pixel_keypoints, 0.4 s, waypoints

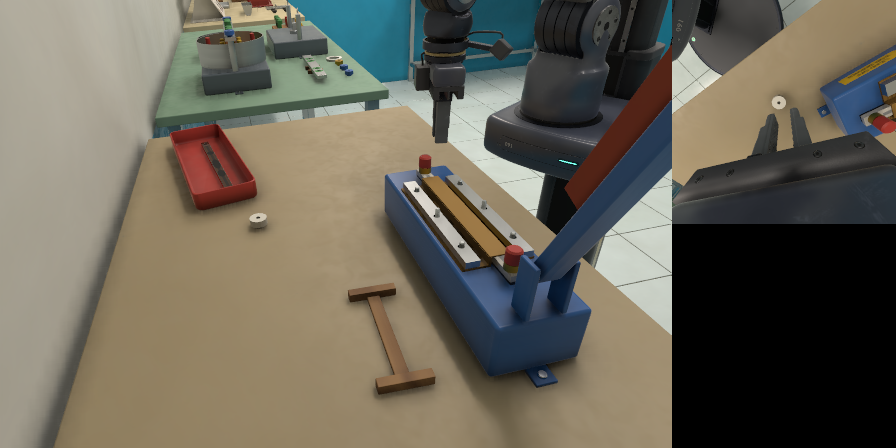R 177 -156 791, 6 85 53, -4 53 -85, 21. Base. Camera 399, -5 -84 -54

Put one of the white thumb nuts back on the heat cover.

R603294543594389537603400545 B500500500
